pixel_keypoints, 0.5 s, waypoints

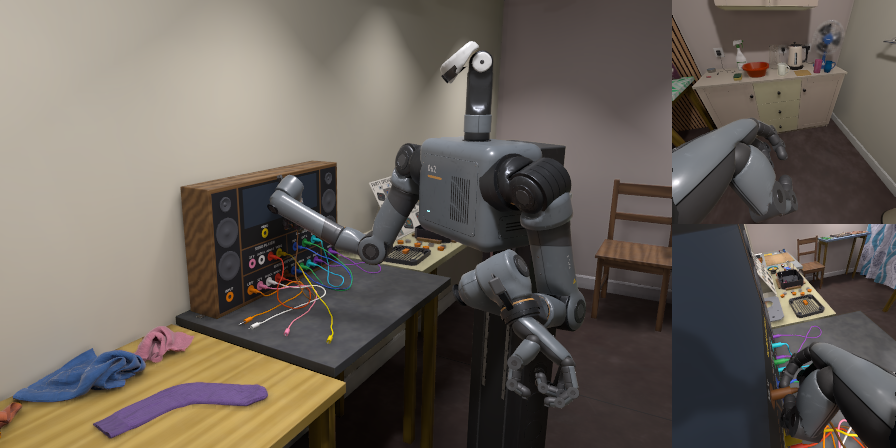R -165 14 1918, -50 64 58, 83 16 54, 0, tips 11 38 106, 25 56 110, 6 45 64, -14 43 57. L 318 285 853, -34 92 -20, -88 -23 42, 11, tips 18 -27 108, 26 -65 109, 6 -44 75, -13 -40 67. Base. Camera 702, -1 -97 -25

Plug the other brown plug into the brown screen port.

R469468498450501496458503500t506489502i501510499m500499513r500498511 L715659500688762499704771501t500500500i500500500m500500500r500500501 B500500502
